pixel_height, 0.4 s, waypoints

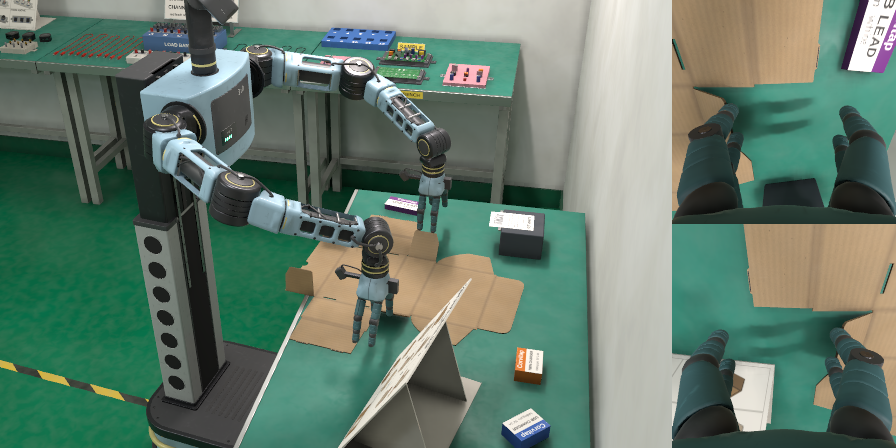R 59 1125 1393, -2 100 -5, 37 5 93, 107, tips 19 -66 131, 19 57 134, -19 57 134, -19 -66 131. L 237 1126 1853, 3 100 5, 36 -5 93, 107, tips 19 66 131, 19 -57 134, -19 -57 135, -19 66 131. Base. Camera 1193, -1 53 85, 100 2 0

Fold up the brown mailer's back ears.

R381301084501499501505t500505501i500508498m500509497r500506501 L426219083500501501505t500495501i500492496m500491495r500494501 B500500500
